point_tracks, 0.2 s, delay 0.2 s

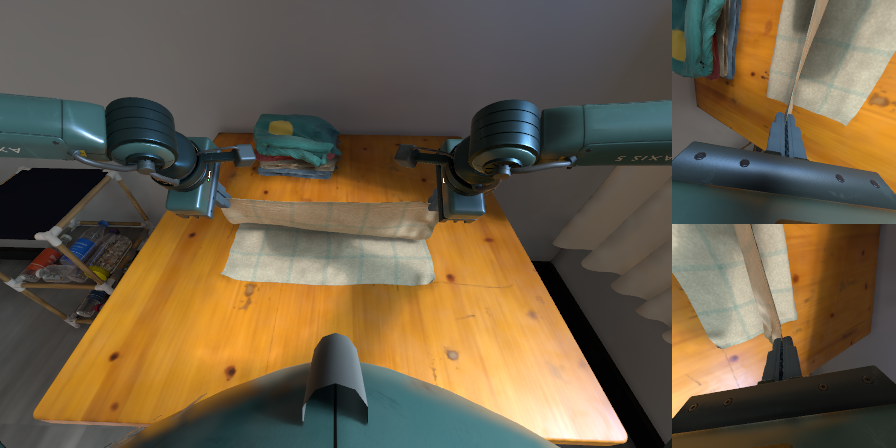R 176 -37 493, 1 25 97, 4 -97 25, 2. L -204 -43 503, 2 25 97, -3 97 -25, 2. Base. Head 0 46. Camera 1209, 0 -70 -72
0: (464.6, 173.7, 0.377)
1: (435.0, 208.1, 0.491)
2: (434.3, 196.5, 0.496)
10: (186.2, 170.3, 0.387)
11: (221.2, 204.8, 0.500)
12: (222.8, 193.4, 0.506)
base: (0.000, 0.000, 0.000)
head: (-0.002, 0.802)

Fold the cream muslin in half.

0: (463.8, 210.3, 0.377)
1: (434.4, 233.1, 0.492)
2: (433.9, 220.5, 0.497)
10: (185.3, 204.7, 0.387)
11: (220.7, 228.6, 0.502)
12: (222.0, 216.2, 0.507)
